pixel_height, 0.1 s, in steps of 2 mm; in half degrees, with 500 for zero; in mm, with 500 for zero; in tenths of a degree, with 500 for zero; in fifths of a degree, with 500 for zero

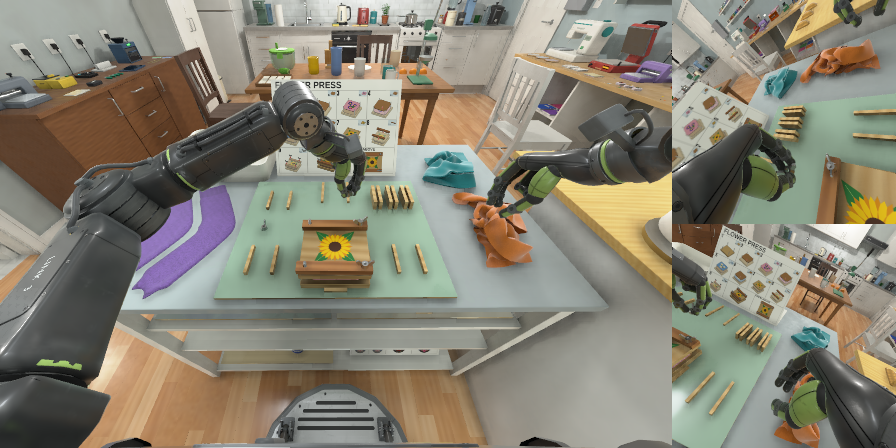R 308 277 315, -26 97 -1, -1 0 100, 16, tips 15 31 124, 24 62 126, 6 62 125, -10 40 66, -22 39 59. L 28 322 422, 0 100 -1, -73 0 -68, 6, tips 15 -35 124, 24 -55 126, 6 -57 125, -10 -41 60, -21 -41 54. Base. Head 0 46. Camera 1258, 0 72 70, 100 0 0

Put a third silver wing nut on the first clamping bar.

R500205491t501501500i500501499m500500500r500500500l500500500 L334194468500465500494t502493498i499504499m500502499r500500500l500500499 B500500500 E500500
